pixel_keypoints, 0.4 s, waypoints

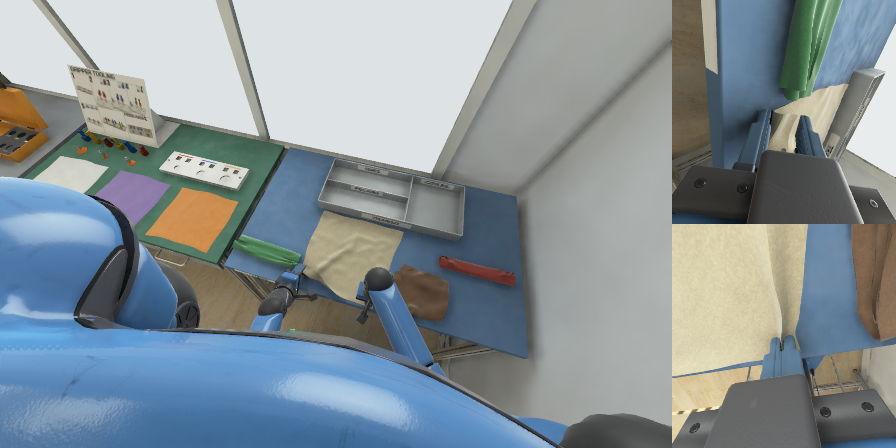R 114 266 869, 0 51 86, 96 25 -15, 3. L -127 172 911, 22 -30 93, 18 -92 -34, 31. Base. Camera 898, 0 -51 -86

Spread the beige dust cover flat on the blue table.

R536600501530614500534615502 L453588493467556501463580497 B500500500
